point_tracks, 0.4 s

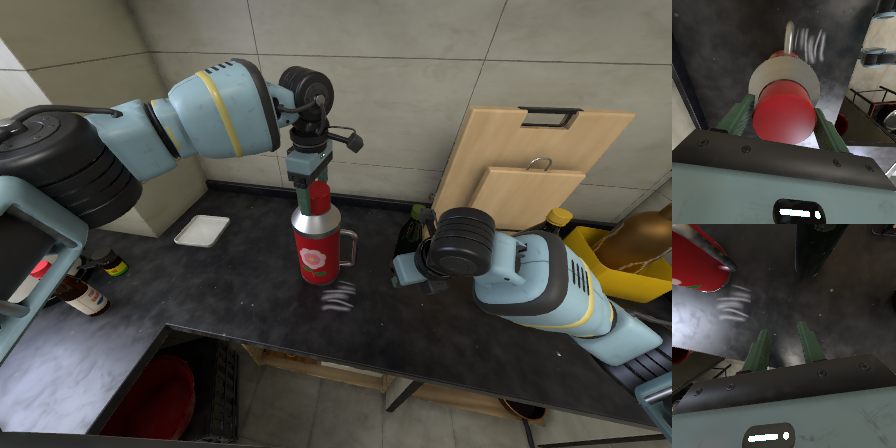R 153 120 482, -7 46 88, 98 -15 16, 38. L -48 -58 503, 0 73 68, -36 64 -68, 78. Base. Head 3 43. Camera 573, 0 -73 -68
0: (431.2, 261.4, 0.375)
1: (393.3, 281.3, 0.477)
2: (418.5, 276.1, 0.486)
10: (309.4, 145.8, 0.421)
11: (303.9, 210.5, 0.470)
12: (322.5, 185.8, 0.537)
base: (0.000, 0.000, 0.000)
head: (0.046, 0.752)

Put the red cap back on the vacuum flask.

0: (431.1, 261.4, 0.375)
1: (393.3, 281.3, 0.477)
2: (418.4, 276.1, 0.486)
10: (309.2, 143.5, 0.418)
11: (302.3, 210.4, 0.463)
12: (323.3, 182.9, 0.537)
head: (0.044, 0.751)
